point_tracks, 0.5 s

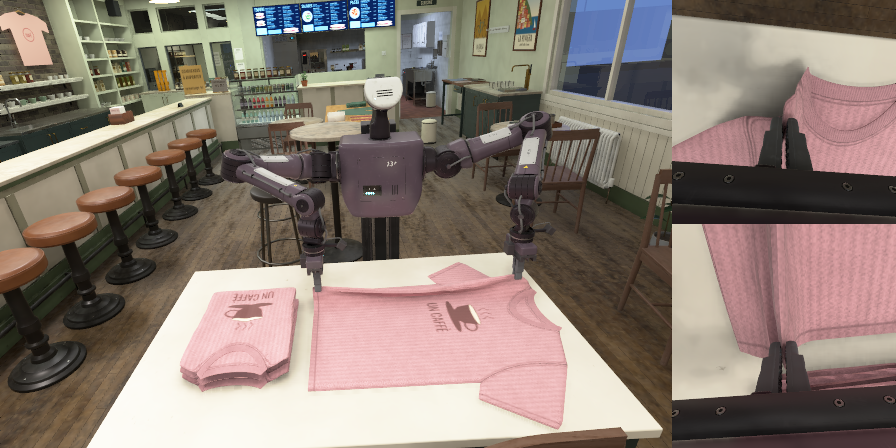R -57 199 1206, 8 93 37, 0 37 -93, 4. L 568 159 1195, 7 93 37, 1 37 -93, 4. Base. Camera 752, -7 -91 -42
0: (313.5, 251.8, 1.162)
1: (317.3, 283.9, 1.217)
2: (317.0, 287.9, 1.195)
10: (520.3, 238.7, 1.151)
11: (517.9, 275.5, 1.184)
12: (514.5, 271.8, 1.206)
base: (0.000, 0.000, 0.000)

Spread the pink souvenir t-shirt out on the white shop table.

0: (313.0, 249.4, 1.144)
1: (316.7, 282.6, 1.197)
2: (316.4, 286.1, 1.177)
10: (522.8, 236.0, 1.134)
11: (520.5, 273.5, 1.166)
12: (517.2, 270.1, 1.187)
